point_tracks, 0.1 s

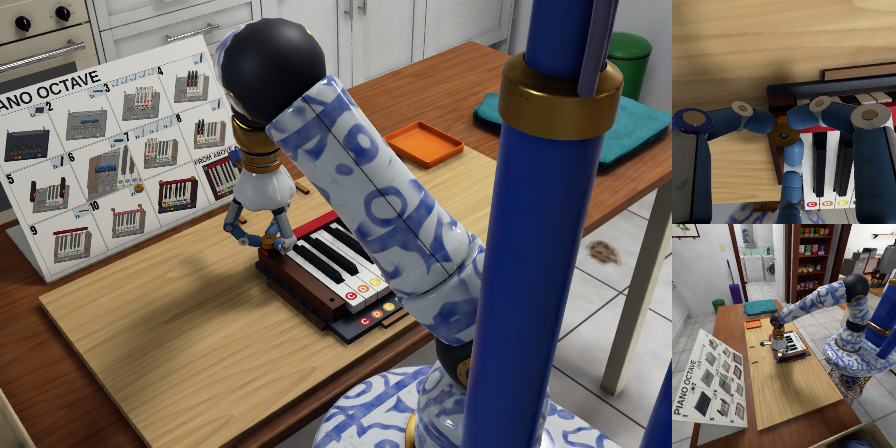R -105 33 1137, 1 81 59, 100 -5 4, 19, tips 0 -17 131, 17 2 131, -9 16 131. Base. Camera 765, -2 -81 -59
0: (262.8, 179.5, 1.066)
1: (255.8, 244.9, 1.136)
2: (280.7, 243.7, 1.138)
3: (0.000, -0.017, 0.131)
4: (0.017, 0.002, 0.131)
5: (-0.009, 0.016, 0.131)
base: (0.000, 0.000, 0.000)

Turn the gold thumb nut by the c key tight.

0: (262.4, 179.5, 1.065)
1: (260.6, 245.3, 1.134)
2: (275.5, 243.2, 1.137)
3: (0.000, -0.008, 0.125)
4: (-0.002, 0.007, 0.122)
5: (-0.005, -0.006, 0.121)
